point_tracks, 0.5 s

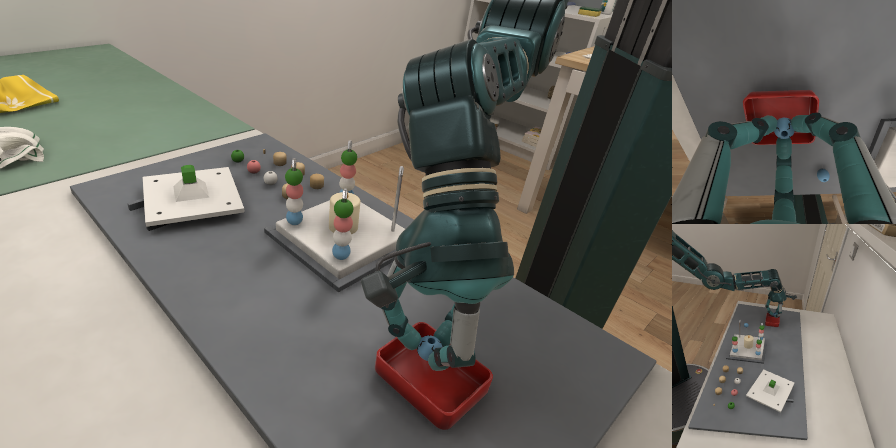R 96 117 465, -5 82 57, -16 -57 81, 18, tips 0 -18 151, 16 9 151, -14 8 151. Base. Camera 429, 5 -83 -56
0: (454.8, 245.0, 0.397)
1: (438.2, 356.8, 0.450)
2: (425.4, 327.0, 0.481)
3: (0.000, -0.018, 0.151)
4: (0.016, 0.009, 0.151)
5: (-0.014, 0.008, 0.151)
base: (0.000, 0.000, 0.000)

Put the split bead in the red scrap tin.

0: (453.8, 248.0, 0.399)
1: (434.7, 353.7, 0.456)
2: (426.7, 335.5, 0.475)
3: (0.000, -0.011, 0.148)
4: (0.006, 0.001, 0.146)
5: (-0.006, 0.003, 0.147)
